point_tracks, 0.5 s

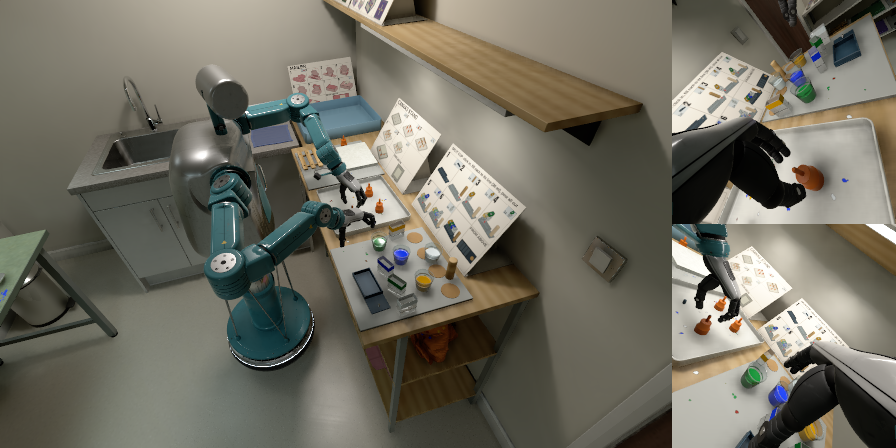R 66 30 1107, 23 64 73, 78 -57 25, 96, tips 15 -12 123, 21 106 124, 4 106 125. L 64 -85 1373, 6 73 68, -87 -29 39, 43, tips 15 -18 125, 21 -76 126, 4 -76 126. Base. Camera 1832, -6 -75 -66
0: (347.8, 207.4, 1.019)
1: (341.4, 242.7, 1.092)
2: (368.8, 222.3, 1.121)
3: (0.015, -0.012, 0.123)
4: (0.021, 0.106, 0.124)
5: (0.004, 0.106, 0.125)
10: (349.9, 177.5, 1.291)
11: (344.0, 199.8, 1.386)
12: (358.0, 204.0, 1.361)
13: (0.015, -0.018, 0.125)
14: (0.021, -0.076, 0.126)
15: (0.004, -0.076, 0.126)
base: (0.000, 0.000, 0.000)

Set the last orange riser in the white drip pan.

0: (347.7, 207.3, 1.019)
1: (341.3, 242.7, 1.092)
2: (368.7, 222.2, 1.121)
10: (348.0, 158.8, 1.353)
11: (341.8, 181.8, 1.445)
12: (356.0, 184.6, 1.424)
13: (0.015, -0.017, 0.125)
15: (0.004, -0.077, 0.126)
